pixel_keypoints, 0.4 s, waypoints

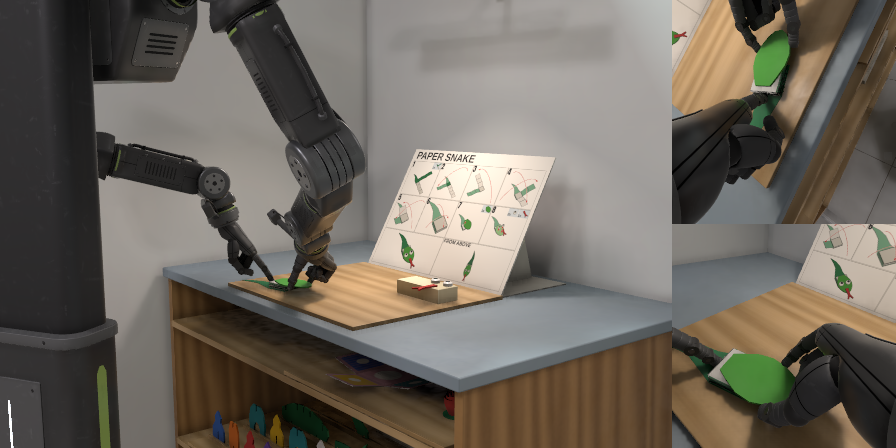R -68 116 1645, -40 80 45, 61 -13 78, 29, tips 13 11 105, 12 69 105, 6 37 58, -8 34 52, -18 33 47. L -212 114 1691, -30 95 8, -94 -28 -20, 0, tips 22 -70 73, 22 -121 81, 4 -34 53, -8 -32 49, -20 -31 45. Base. Camera 381, -1 -99 -15

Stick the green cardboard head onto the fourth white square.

R488514500459588503470583496t500503499i501497500m500500501r500500500l500500501 L411506500389587500399591500t500500500i500499500m500500500r500500500l500500500 B500500500
